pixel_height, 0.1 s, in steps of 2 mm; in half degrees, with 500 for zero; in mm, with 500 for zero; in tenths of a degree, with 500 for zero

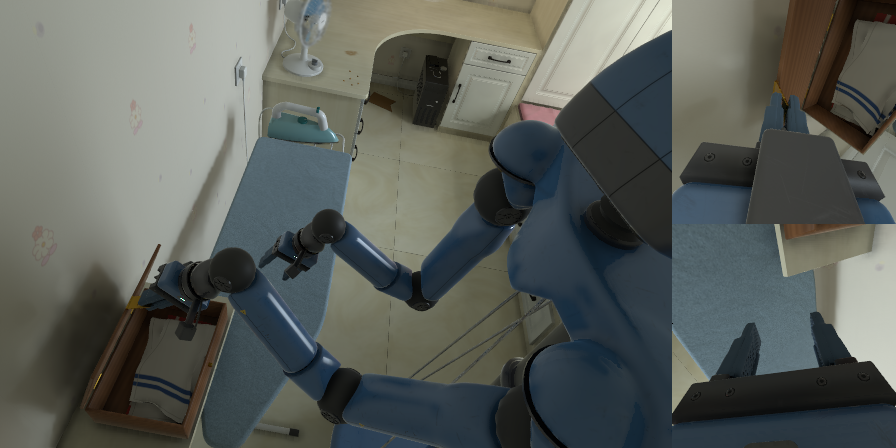R -24 947 659, -49 87 6, -86 -50 11, 60. L -247 787 452, -73 68 10, 68 73 -8, 8. Base. Camera 2036, 10 75 65, 99 -14 0

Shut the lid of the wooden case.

R274267545 L169308614500500510501 B500500500
